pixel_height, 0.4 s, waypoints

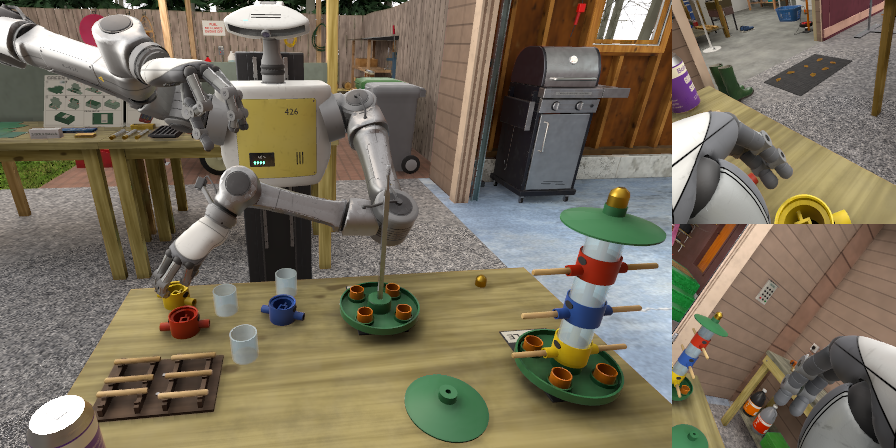R -176 129 634, 42 86 -28, 72 -51 -47, 60, tips 12 13 134, 26 89 136, 7 89 135, -11 43 72. L -321 449 717, -39 91 15, 35 0 94, 67, tips 12 -9 134, 26 -93 136, 7 -93 136, -11 -44 71. Base. Camera 513, 1 41 91, 100 -1 0

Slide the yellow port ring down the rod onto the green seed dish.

R221131384500500500501t500501500i500500500m500501500r500500500 L176289034500500500494t501495500i500502500m500503500r500500500 B500500500
